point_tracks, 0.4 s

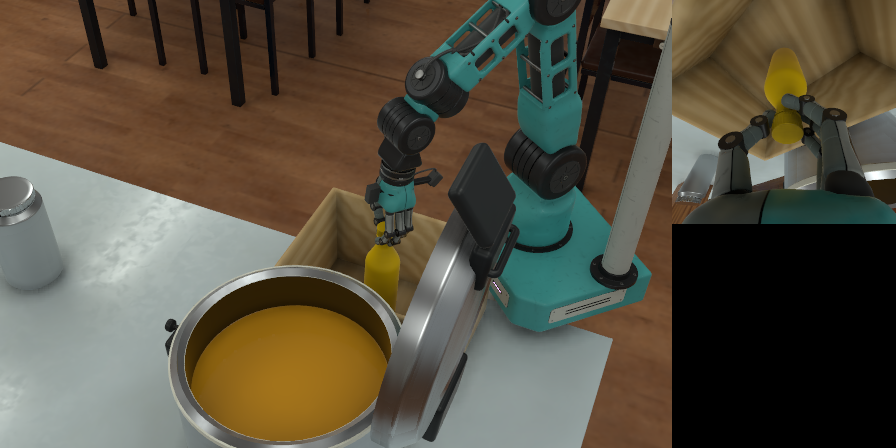R 88 15 1514, -11 77 63, 49 59 -64, 19, tips 0 -14 122, 19 5 120, 0 19 124, -19 9 121. Camera 1302, -1 -73 -69
0: (394.9, 177.5, 1.439)
1: (378.8, 225.1, 1.527)
2: (390.3, 238.2, 1.502)
3: (0.000, -0.014, 0.122)
4: (0.019, 0.005, 0.120)
5: (0.000, 0.019, 0.124)
6: (-0.019, 0.009, 0.121)

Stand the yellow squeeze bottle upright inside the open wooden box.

0: (396.2, 185.4, 1.451)
1: (382.2, 234.8, 1.534)
2: (389.2, 242.8, 1.519)
3: (0.000, 0.000, 0.116)
5: (0.000, 0.000, 0.117)
6: (-0.019, 0.004, 0.119)
